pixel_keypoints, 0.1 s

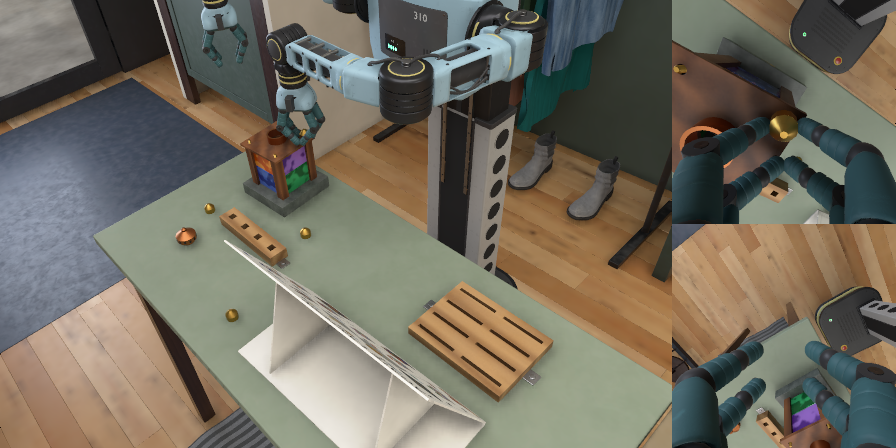R -270 -420 1450, 10 73 67, 98 -20 8, 34, tips 18 -25 132, 19 26 131, -19 25 131, -19 -25 131. L -77 -199 1310, 9 74 66, 96 11 -25, 20, tips 18 18 131, 19 -19 131, -19 -6 128, -19 7 127. Base. Camera 895, -10 -73 -67

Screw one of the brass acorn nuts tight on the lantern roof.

R381180500383252500402247500i500500500m500500500r500500500 L462296499480362507461371491t500504500i500497500m500496500r500503500 B500500500
